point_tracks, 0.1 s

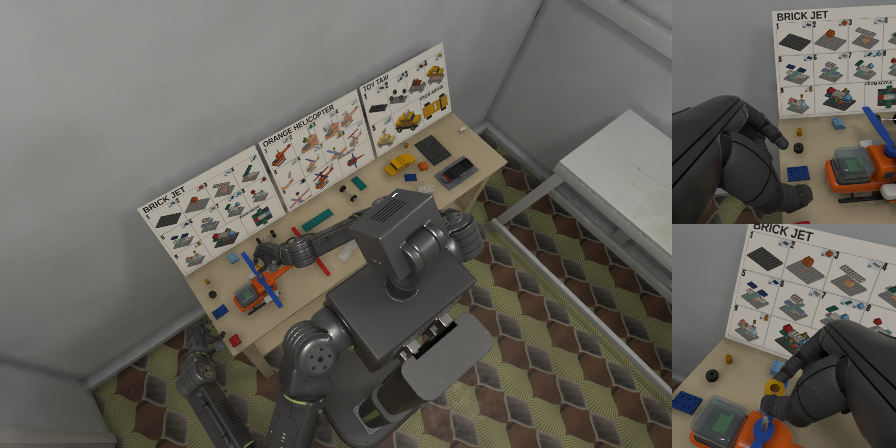R -236 128 1283, -44 67 60, -60 -72 36, 6, tips 14 25 105, 13 50 105, 6 38 53, -9 36 47, -18 35 43. L -336 289 1173, 35 -6 93, 79 55 -26, 25, tips 13 -13 104, 13 -65 106, 5 -37 62, -8 -34 55, -18 -33 50. Base. Camera 1404, 2 -46 -89
0: (271.3, 239.5, 1.211)
1: (259.8, 268.2, 1.279)
2: (255.2, 261.7, 1.288)
3: (0.014, 0.025, 0.105)
4: (0.013, 0.050, 0.105)
5: (0.006, 0.038, 0.053)
6: (-0.009, 0.036, 0.047)
7: (-0.018, 0.035, 0.043)
10: (184.7, 341.0, 1.061)
11: (220.2, 332.2, 1.167)
12: (208.5, 322.1, 1.179)
13: (0.013, -0.013, 0.104)
14: (0.013, -0.065, 0.106)
15: (0.005, -0.037, 0.062)
16: (-0.008, -0.034, 0.055)
17: (-0.018, -0.033, 0.050)
base: (0.000, 0.000, 0.000)

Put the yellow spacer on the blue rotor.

0: (271.9, 245.0, 1.235)
1: (260.1, 272.6, 1.302)
2: (256.6, 267.8, 1.310)
3: (0.015, 0.037, 0.102)
4: (0.015, 0.038, 0.101)
10: (184.8, 340.9, 1.061)
11: (220.3, 332.2, 1.167)
12: (208.5, 322.0, 1.179)
16: (-0.008, -0.033, 0.054)
17: (-0.017, -0.033, 0.050)
